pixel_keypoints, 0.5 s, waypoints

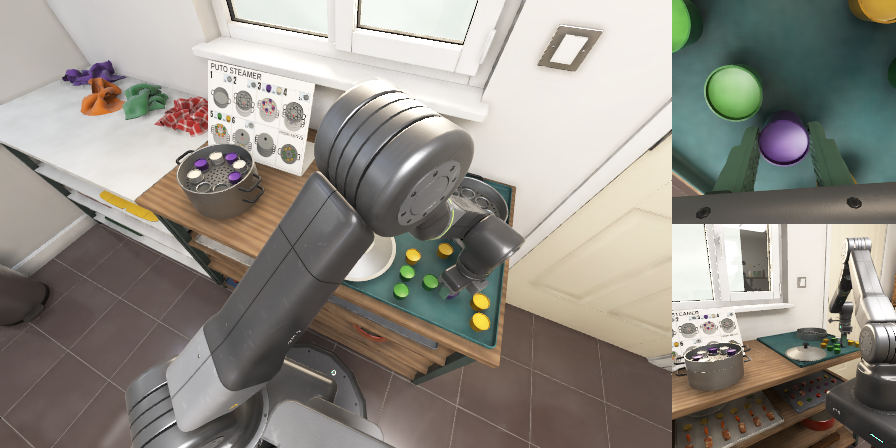R 292 166 667, 0 59 81, 88 -38 28, 38. Base. Camera 1446, 0 -59 -81

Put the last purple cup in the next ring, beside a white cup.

R637531397606579413623564412 B500500500
